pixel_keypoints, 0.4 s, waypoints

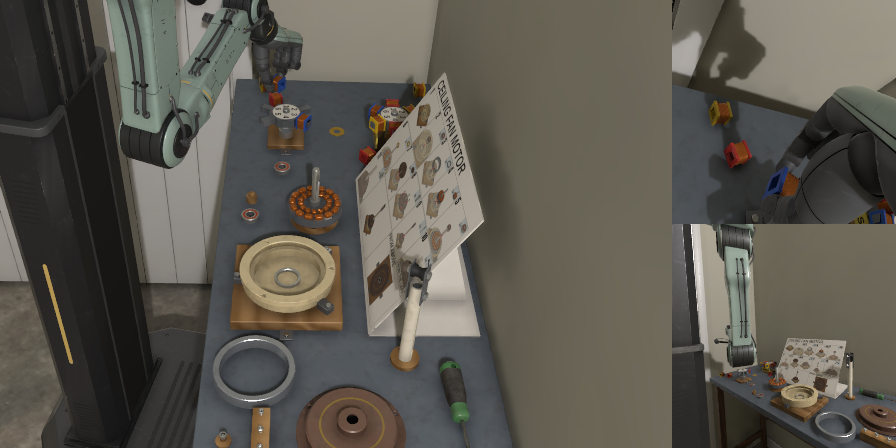R -132 -315 1712, -2 75 66, 49 -57 66, 11, tips 20 36 148, 21 77 150, 9 54 76, -13 52 67. Base. Camera 1019, 5 -75 -66

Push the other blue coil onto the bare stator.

R414239504414315506420309502t501515495i502484495m500499501r500499501
